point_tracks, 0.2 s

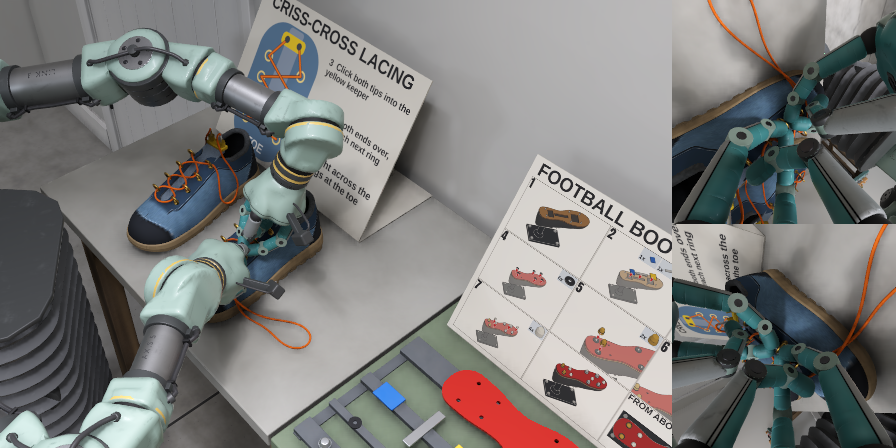R -150 53 1250, 17 -13 98, -67 71 21, 7, tips 0 24 111, 5 0 144, -5 0 144. L -136 34 1256, -45 69 57, -47 36 -81, 10, tips 0 -28 102, 5 -1 144, -5 0 145. Base. Camera 1000, 0 -72 -70
0: (211.9, 273.2, 1.133)
1: (242.2, 251.9, 1.247)
2: (231.0, 264.0, 1.253)
3: (0.000, 0.024, 0.111)
4: (0.005, 0.000, 0.144)
5: (-0.005, 0.000, 0.144)
10: (278.6, 189.9, 1.188)
11: (240.9, 249.2, 1.244)
12: (251.7, 241.7, 1.268)
13: (0.000, -0.028, 0.102)
14: (0.005, -0.001, 0.144)
15: (-0.005, 0.000, 0.145)
base: (0.000, 0.000, 0.000)

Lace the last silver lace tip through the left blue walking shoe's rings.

0: (212.2, 273.0, 1.133)
1: (243.1, 251.1, 1.247)
2: (230.8, 264.3, 1.253)
3: (0.000, 0.024, 0.110)
4: (0.000, 0.008, 0.141)
5: (0.004, 0.006, 0.139)
10: (277.9, 191.1, 1.187)
11: (238.4, 251.4, 1.240)
12: (252.3, 241.9, 1.271)
13: (0.000, -0.027, 0.100)
14: (-0.012, 0.003, 0.133)
15: (0.013, 0.000, 0.135)
